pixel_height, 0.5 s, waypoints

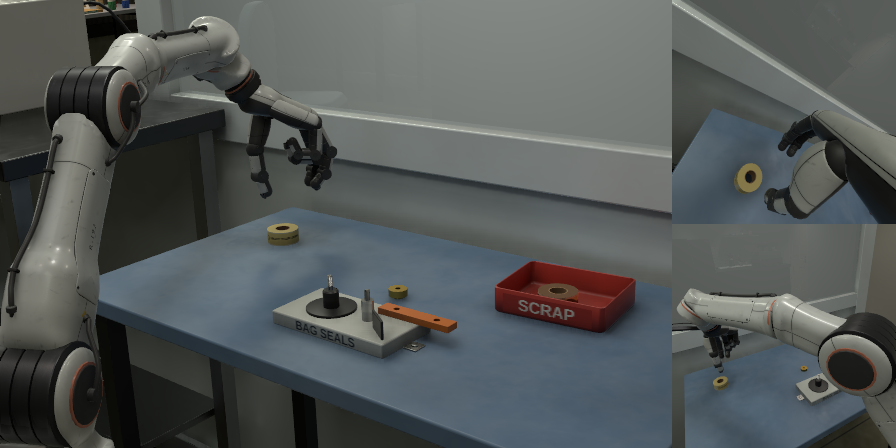R -107 451 1678, 1 100 -1, 88 -1 47, 71, tips 21 20 177, 34 113 178, 9 113 178, -14 57 94, -31 55 85. Base. Camera 569, -2 30 95, 100 5 0

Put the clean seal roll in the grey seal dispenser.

R278196084500497501499t500500500i500500500r500500500l501500499 B500500500
